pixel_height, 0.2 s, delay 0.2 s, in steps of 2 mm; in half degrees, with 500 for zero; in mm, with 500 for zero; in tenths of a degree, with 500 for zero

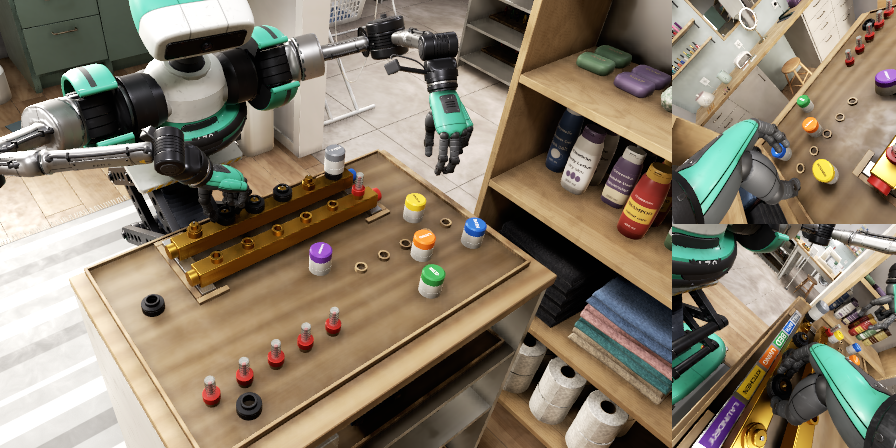R -173 764 891, 0 100 -1, 72 0 69, 33, tips 14 24 124, 23 71 125, 6 72 125, -9 41 58, -21 40 52. L 246 683 990, -1 100 -1, -30 0 95, 47, tips 15 -16 124, 24 -78 125, 6 -78 125, -10 -40 66, -21 -39 59. Base. Camera 1707, 4 66 75, 100 -6 0

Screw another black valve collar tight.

R224210472501597499485t502513497i499494499m500492498r499501499l500501499 L435159511500500500501t500500500i500500500m500499500r500500500l500500500 B500500500
